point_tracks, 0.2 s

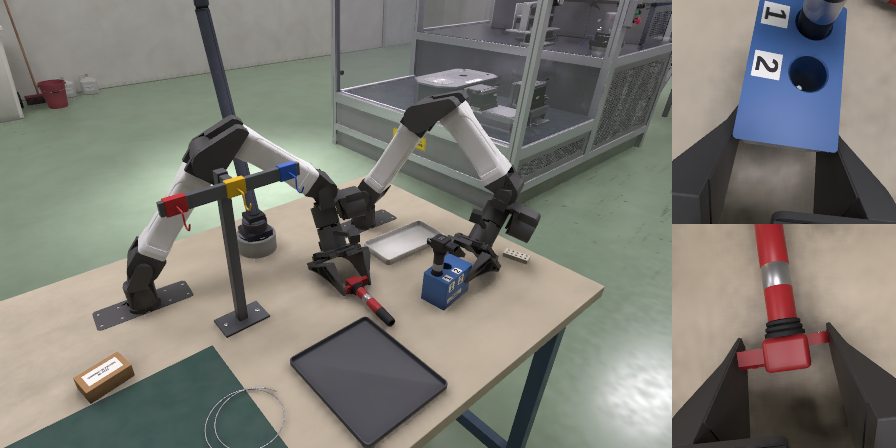R 44 137 1000, 29 96 4, -84 27 -47, 66. L 264 108 999, -50 86 -10, -71 -34 61, 60. Camera 1493, -1 -86 -51
0: (339.3, 233.0, 0.995)
1: (370.2, 278.1, 1.021)
2: (338.5, 291.1, 0.980)
10: (478.8, 225.0, 1.011)
11: (438.4, 264.4, 1.023)
12: (469.8, 279.0, 0.974)

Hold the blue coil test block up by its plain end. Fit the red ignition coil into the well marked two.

0: (339.2, 232.9, 0.995)
1: (368.2, 278.9, 1.018)
2: (340.2, 290.3, 0.982)
10: (478.8, 225.0, 1.011)
11: (440.3, 265.3, 1.020)
12: (467.7, 278.0, 0.977)
